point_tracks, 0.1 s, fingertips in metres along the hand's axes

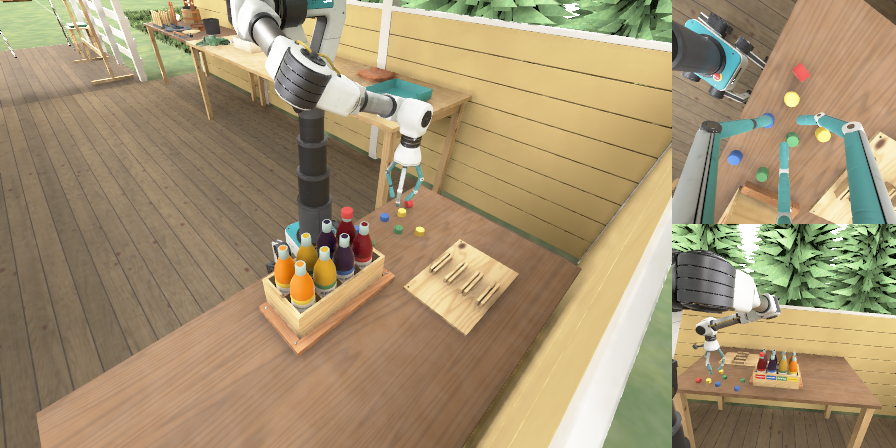R 217 -87 1065, -2 76 66, 67 50 -55, 44, tips 0 -28 199, 25 14 200, -24 14 199. Base. Camera 721, 2 -76 -66
0: (404.4, 167.2, 0.987)
1: (391.2, 193.6, 1.083)
2: (405.8, 202.1, 1.048)
3 thumb: (0.000, -0.028, 0.199)
4 index: (0.025, 0.014, 0.200)
5 middle: (-0.024, 0.014, 0.199)
base: (0.000, 0.000, 0.000)

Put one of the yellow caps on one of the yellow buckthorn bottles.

0: (407.1, 174.5, 1.035)
1: (394.4, 199.1, 1.131)
2: (408.7, 207.4, 1.096)
3 thumb: (0.000, -0.029, 0.199)
4 index: (0.025, 0.015, 0.200)
5 middle: (-0.025, 0.014, 0.199)
